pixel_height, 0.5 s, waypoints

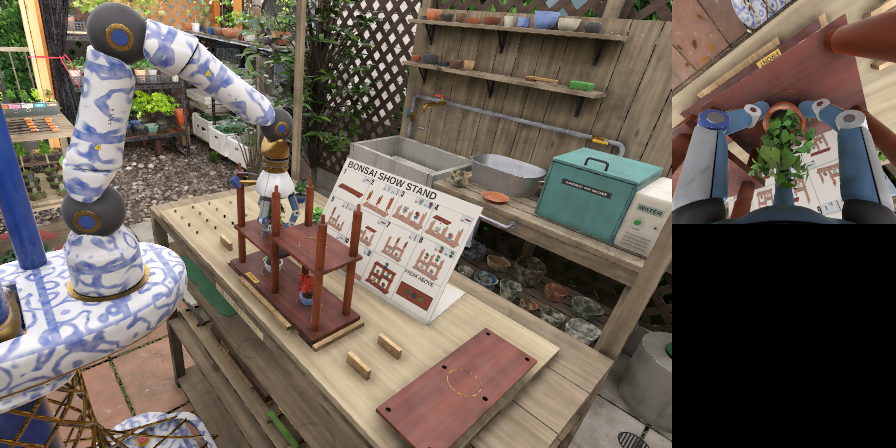R -117 470 874, -1 100 -1, 35 2 94, 38, tips 0 -27 146, 24 13 146, -24 13 145. Base. Camera 640, 4 46 89, 100 -8 0

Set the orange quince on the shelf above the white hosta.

R273226168500500500484t500502499i496497499m503498499 B500500500
